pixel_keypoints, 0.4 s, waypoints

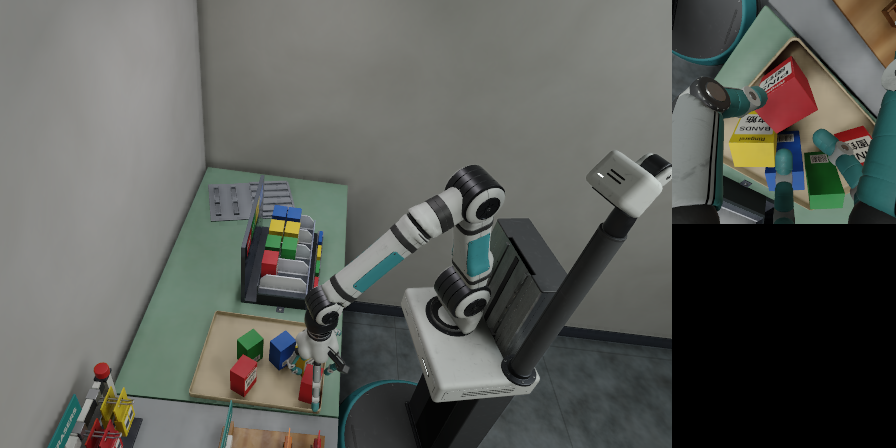R -59 366 1249, -13 74 66, -96 -26 11, 58, tips 0 -37 147, 112 -36 130, 22 30 147, -21 30 147, -112 -36 129. Base. Camera 1228, 13 -75 -65

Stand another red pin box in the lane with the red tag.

R481672500491719499462706499i500500500m500500500r500499500l500500500 B500500500
